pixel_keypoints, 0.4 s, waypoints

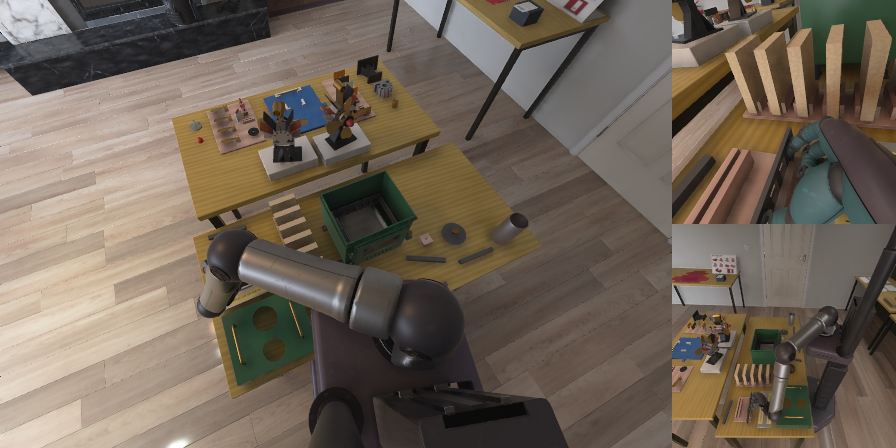R -311 117 1004, -30 -26 92, 91 -36 19, 41, tips 15 7 124, 15 83 125, 7 44 70, -9 40 62, -21 40 56. Base. Camera 981, 0 -47 -88

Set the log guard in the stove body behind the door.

R411566488405548491417542488t502531495i503471495m500500495r500500496l500501497 B500500500
